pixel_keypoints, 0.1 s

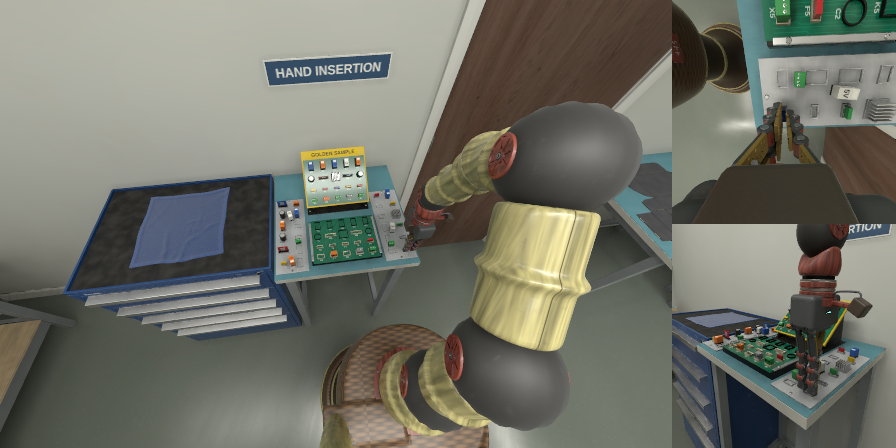R 261 77 892, 0 55 83, -14 -83 55, 5. Camera 821, 0 -55 -83

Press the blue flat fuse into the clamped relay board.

R581498478571529484570524477
